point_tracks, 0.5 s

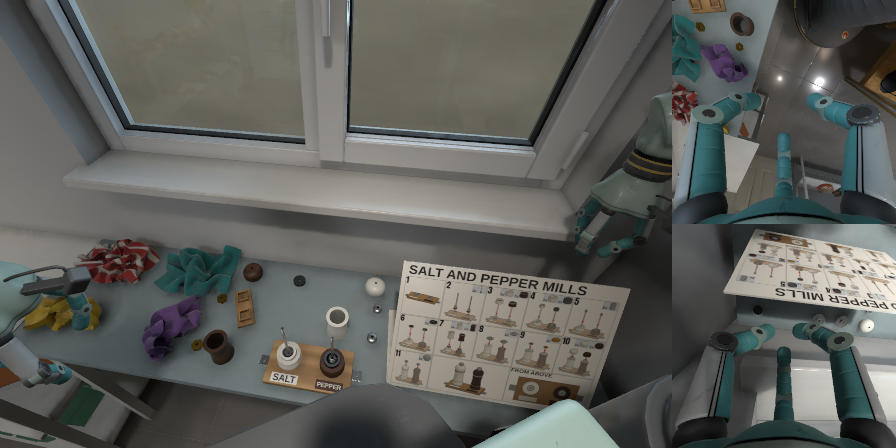R 473 41 564, -6 80 60, -85 -36 39, 25, tips 0 -21 147, 18 10 147, -18 10 147. L -348 154 372, 0 71 70, 70 50 -51, 60, tips 0 38 147, 33 -19 147, -33 -19 146. Base. Head -21 44. Camera 750, 0 -72 -70
0: (631.1, 188.9, 0.492)
1: (604.0, 249.6, 0.555)
2: (575.4, 240.3, 0.573)
3: (0.000, -0.021, 0.147)
4: (0.018, 0.010, 0.147)
5: (-0.018, 0.010, 0.147)
10: (-33.3, 295.8, 0.287)
11: (58.0, 373.5, 0.351)
12: (43.0, 327.2, 0.392)
13: (0.000, 0.038, 0.147)
14: (0.033, -0.019, 0.147)
15: (-0.033, -0.019, 0.146)
base: (0.000, 0.000, 0.000)
head: (-0.367, 0.770)

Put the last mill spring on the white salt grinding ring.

0: (662.4, 195.1, 0.504)
1: (635.3, 254.5, 0.565)
2: (605.7, 244.9, 0.585)
5: (-0.019, 0.010, 0.147)
10: (-33.4, 295.7, 0.287)
11: (58.0, 373.5, 0.351)
12: (43.0, 327.1, 0.392)
15: (-0.033, -0.019, 0.147)
